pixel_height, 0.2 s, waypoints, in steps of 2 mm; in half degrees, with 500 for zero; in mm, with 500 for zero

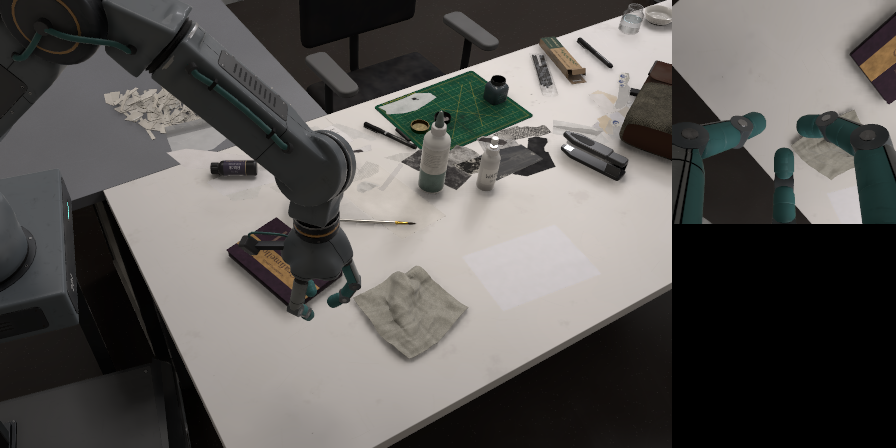R -24 762 592, -1 100 0, 51 1 86, 29, tips 0 -26 145, 18 10 144, -18 11 144. Camera 1683, 0 71 70, 100 0 0

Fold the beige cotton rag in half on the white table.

R349292448500516499508t500497502i507504503m493504503
